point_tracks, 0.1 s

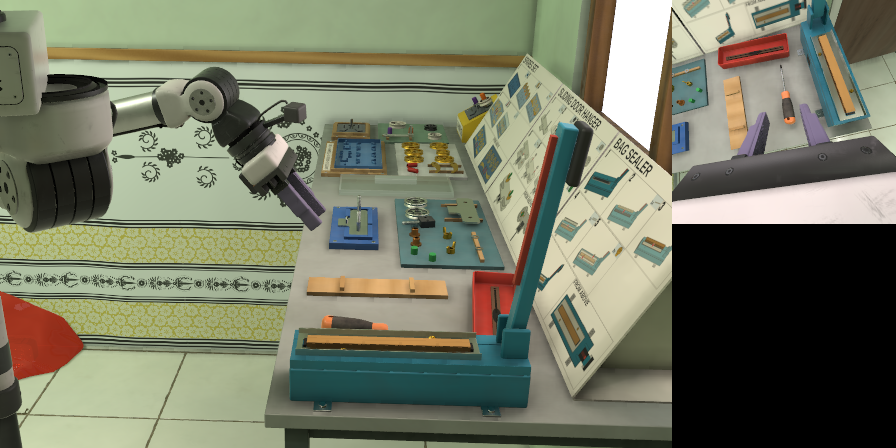R -32 -14 1169, 63 74 21, -9 34 -94, 44. Base. Camera 1423, 1 -93 -36
0: (258.6, 150.2, 1.144)
1: (315.1, 206.1, 1.199)
2: (310.2, 220.7, 1.140)
base: (0.000, 0.000, 0.000)

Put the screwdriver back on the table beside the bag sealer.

done
